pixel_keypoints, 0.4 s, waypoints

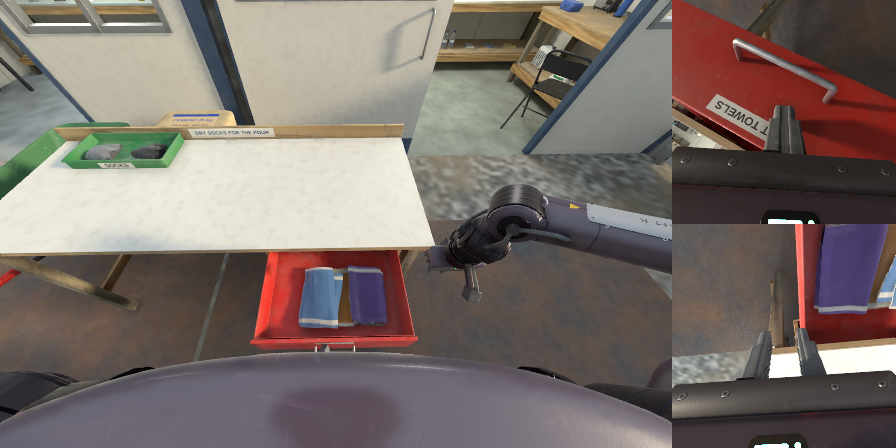R 267 120 596, 0 43 90, -100 0 0, 26. L -33 369 656, 31 -14 94, -91 25 34, 0. Base. Head 0 54. Camera 1506, 0 -58 -81

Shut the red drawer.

R621545501 L474632661486604637493603634 B500500500
